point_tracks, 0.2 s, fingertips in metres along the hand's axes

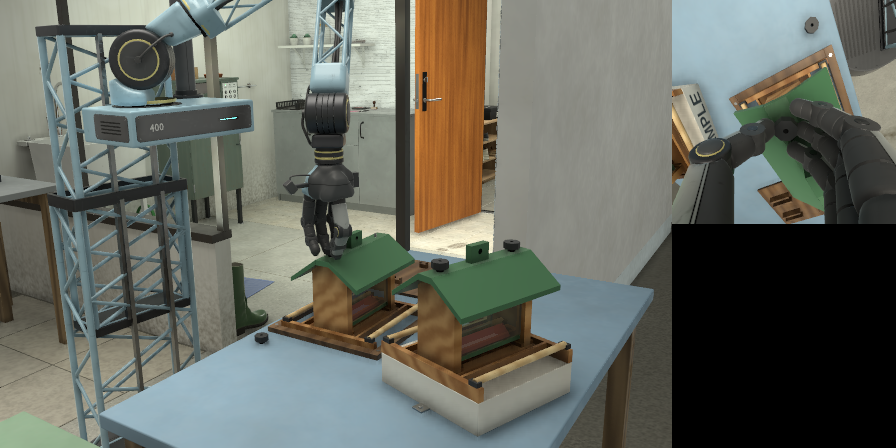R -9 46 1446, 3 97 25, -44 -22 87, 23, tips 0 -22 176, 30 15 176, 0 24 179, -30 15 177. Base. Camera 609, -3 -97 -25
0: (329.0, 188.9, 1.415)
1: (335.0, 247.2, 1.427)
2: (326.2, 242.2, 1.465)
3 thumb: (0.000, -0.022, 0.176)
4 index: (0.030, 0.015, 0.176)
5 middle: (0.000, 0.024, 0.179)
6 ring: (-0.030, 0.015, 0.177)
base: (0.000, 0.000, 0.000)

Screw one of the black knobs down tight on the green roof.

0: (328.6, 188.9, 1.416)
1: (333.1, 246.3, 1.434)
2: (327.3, 243.1, 1.459)
3 thumb: (0.000, -0.015, 0.174)
5 middle: (0.000, 0.015, 0.176)
6 ring: (-0.030, 0.016, 0.177)
